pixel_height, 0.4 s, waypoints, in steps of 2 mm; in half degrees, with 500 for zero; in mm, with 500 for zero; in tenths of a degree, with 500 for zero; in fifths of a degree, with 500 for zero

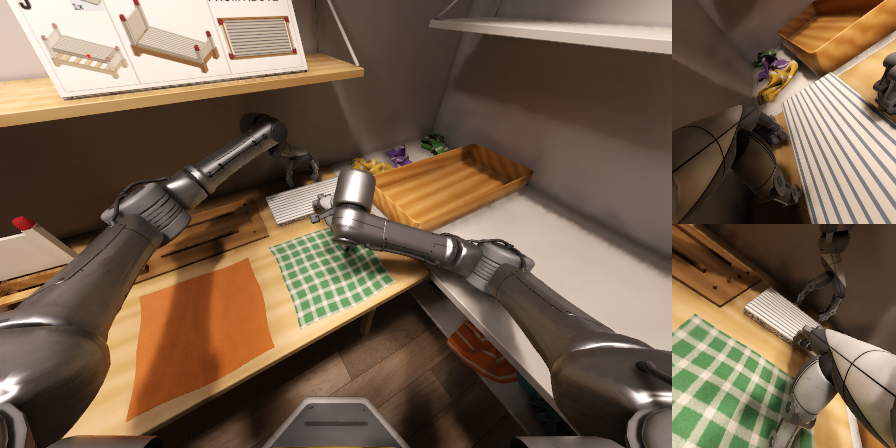R -19 477 442, 1 100 -3, -40 3 91, 104, tips 6 -39 115, 25 142 112, 7 144 112, -11 143 109. L -118 458 671, 0 100 0, -82 0 -57, 72, tips 12 -8 134, 25 -96 136, 7 -97 135, -11 -99 131. Base. Head 0 45. Camera 1276, 0 71 70, 100 0 0

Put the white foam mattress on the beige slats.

R328229403500500500500t500499499i500500500m500498500r500500500 L302178412500500500507t500505500i500497499m500498500r500500500 B500500500
